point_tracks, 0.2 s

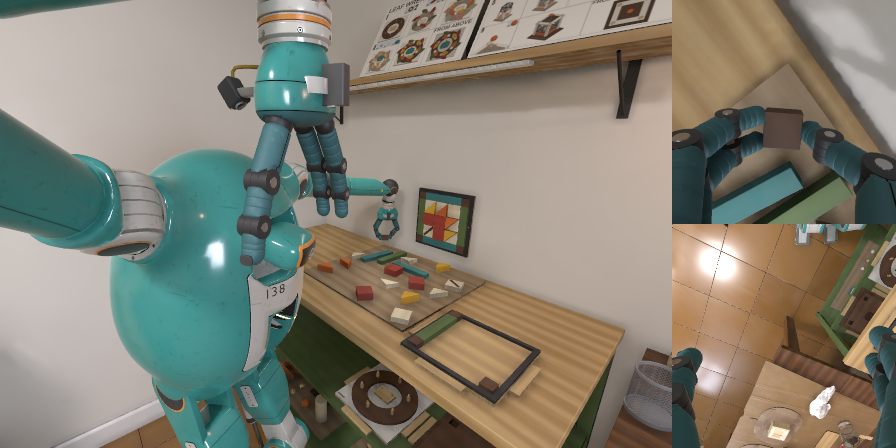R -33 -4 304, 0 96 29, 39 -26 88, 126, tips 0 -75 146, 12 74 147, -12 74 147. L 225 53 1442, 0 87 49, 100 1 -2, 25, tips 0 20 145, 12 -22 146, -12 -22 146. Base. Camera 534, 0 -96 -28
0: (295.7, 83.1, 0.270)
1: (252.9, 243.5, 0.240)
2: (331.3, 203.2, 0.368)
3: (0.000, -0.075, 0.146)
4: (0.012, 0.074, 0.147)
5: (-0.012, 0.074, 0.147)
10: (386.6, 211.1, 1.383)
11: (389.5, 234.7, 1.442)
12: (379.5, 234.6, 1.442)
13: (0.000, 0.020, 0.145)
14: (0.012, -0.022, 0.146)
15: (-0.012, -0.022, 0.146)
base: (0.000, 0.000, 0.000)

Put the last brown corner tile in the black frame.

0: (295.7, 83.4, 0.270)
1: (252.8, 244.0, 0.240)
2: (331.3, 203.4, 0.368)
10: (390.6, 211.9, 1.348)
11: (392.1, 236.4, 1.403)
12: (385.3, 236.0, 1.408)
13: (0.000, 0.014, 0.143)
14: (0.012, -0.017, 0.145)
15: (-0.012, -0.017, 0.144)
